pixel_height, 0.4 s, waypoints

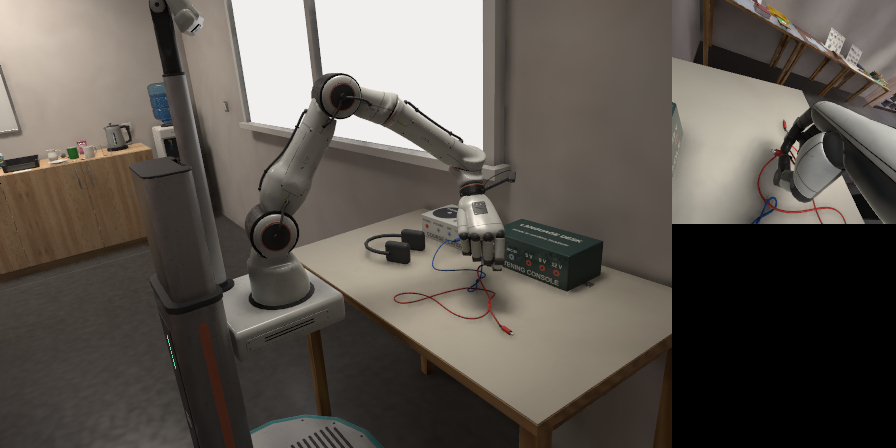R 351 566 1126, 7 100 0, -8 0 -100, 0, tips 23 54 153, 27 78 156, 9 64 89, -14 60 80, -31 60 72. Base. Camera 660, -4 34 94, 99 10 0

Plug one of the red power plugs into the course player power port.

R447246110500483502500t505522488i503479486m500500500r500500500l501500500 B500500500
